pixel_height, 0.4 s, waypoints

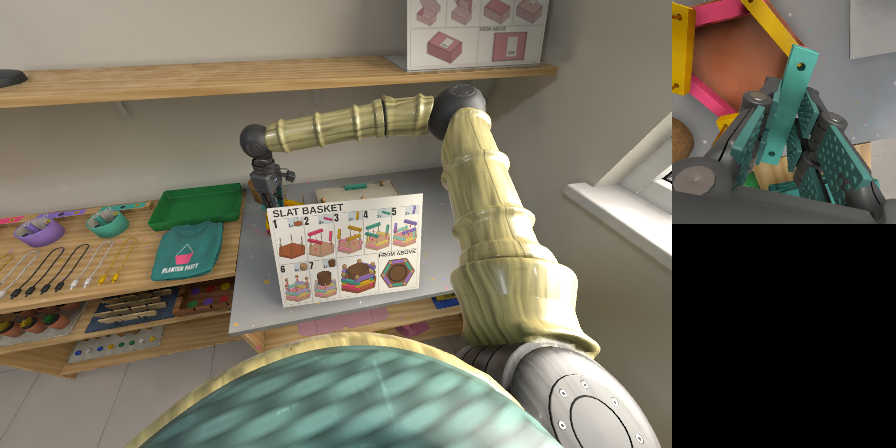R -205 514 559, 1 100 0, -31 0 -95, 17. Base. Head -20 47. Camera 657, 0 73 68, 100 0 0

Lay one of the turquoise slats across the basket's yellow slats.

R272207143500501501483 B500500501
